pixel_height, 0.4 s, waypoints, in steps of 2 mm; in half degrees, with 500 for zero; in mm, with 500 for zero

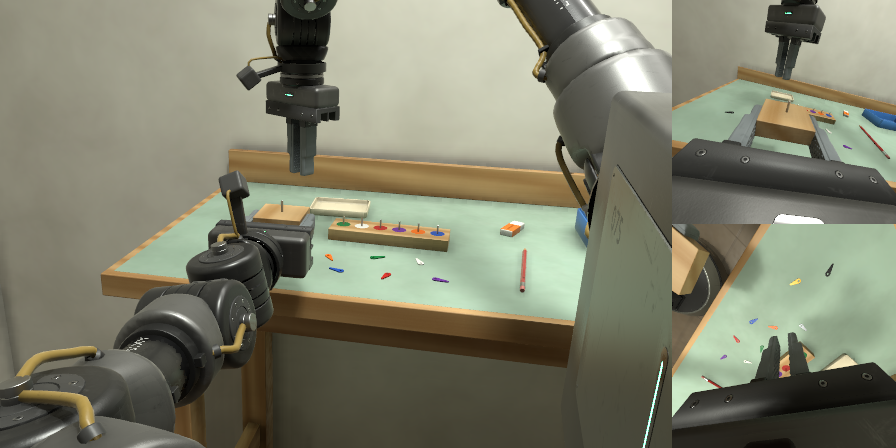R -45 227 928, 1 100 0, -71 1 71, 13. L -62 262 766, 16 0 99, 99 0 -16, 59. Camera 1193, 1 32 95, 100 -3 0

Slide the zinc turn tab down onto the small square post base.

R307210436502438500500 L281221465500500500488
